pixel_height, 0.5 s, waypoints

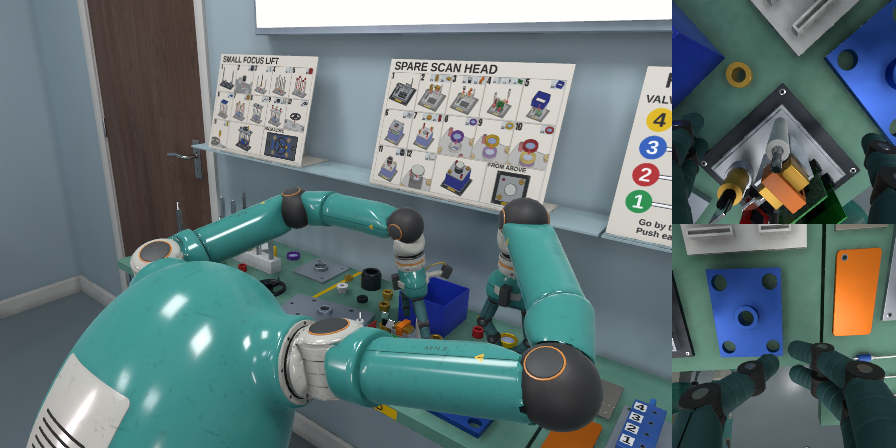R 295 494 741, 0 100 1, 76 0 -65, 7, tips 0 -13 146, 12 12 147, -12 12 147. L 179 565 926, 18 98 2, 8 1 -100, 126, tips 0 75 146, 12 -74 146, -12 -73 147. Base. Camera 651, 0 34 94, 100 0 0

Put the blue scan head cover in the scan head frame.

R505347157500500500501t500500500i500499500m500500500 L419318104500500500499t500500500i500500500m500499500
